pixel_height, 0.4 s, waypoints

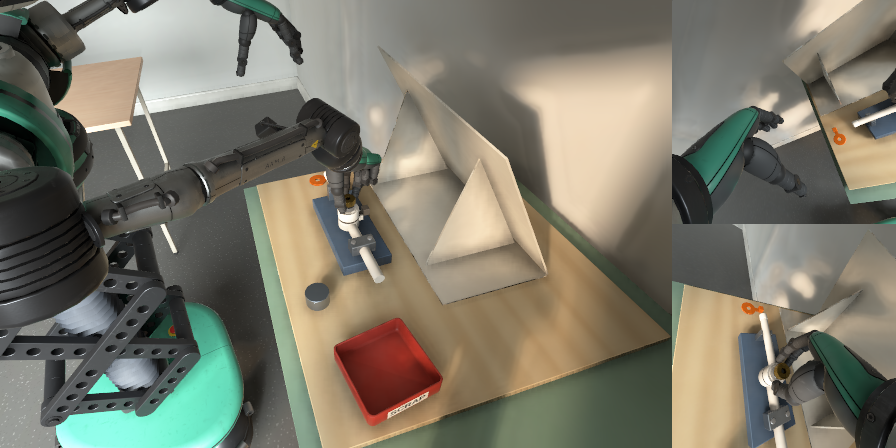R -2 436 545, -1 100 -1, 33 1 94, 30, tips 15 26 124, 25 70 126, 6 71 126, -10 42 56, -22 42 51. L -140 272 766, 0 100 0, -89 0 -46, 96, tips 15 12 123, 21 -106 124, 4 -106 125, -13 -107 122, -28 -104 102. Camera 533, -3 67 74, 100 5 0

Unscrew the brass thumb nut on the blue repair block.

R345197099500576499501t500498500i499501500m500499500r500498507l500499505 L269062261
